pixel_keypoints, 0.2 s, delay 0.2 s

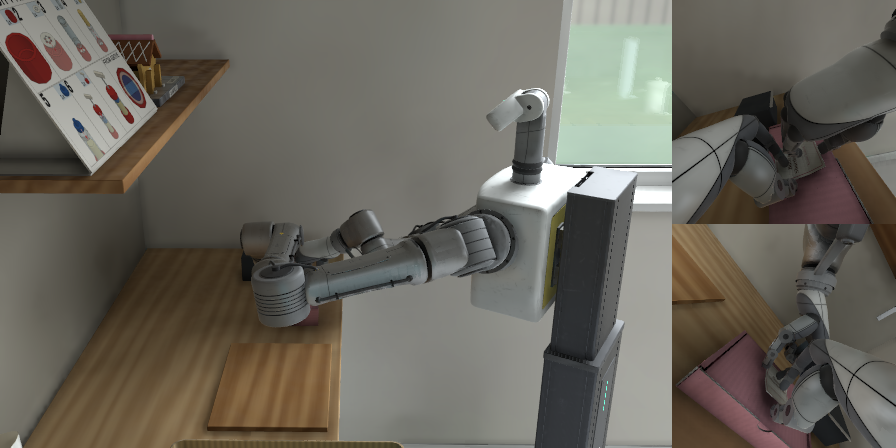R -83 151 1970, -23 76 61, -97 -20 -12, 12, tips 15 31 134, 16 70 136, 7 47 81, -11 43 72. L -128 164 1952, 30 86 41, 22 36 -91, 9, tips 16 -33 134, 16 -68 135, 7 -47 80, -11 -44 71. Base. Camera 1784, -1 -93 -37

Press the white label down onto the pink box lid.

R481533500479586500464583500t500500500i500500500m500500500r500500500 L434539501452602499449593503t500499500i499496501m500500500r500500500 B500500500
